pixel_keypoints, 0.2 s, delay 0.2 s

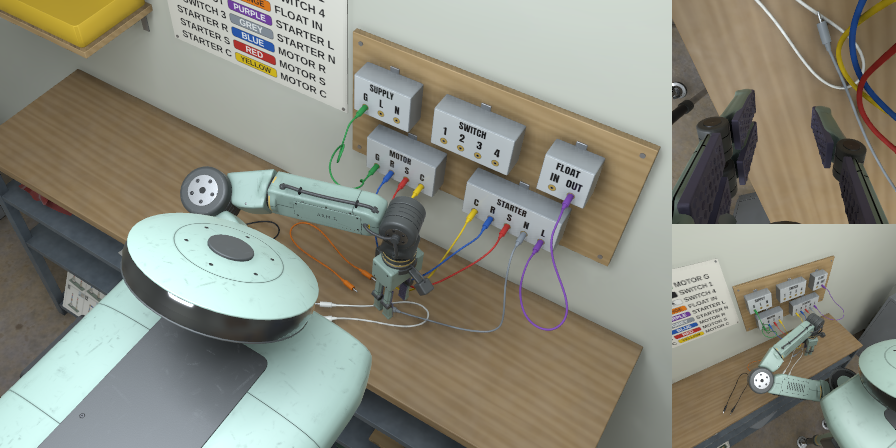R 115 149 1506, 0 62 78, 77 -50 39, 42. Base. Camera 1410, -1 -64 -77

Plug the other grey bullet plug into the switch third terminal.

R558585558544650551557618557 B500500500
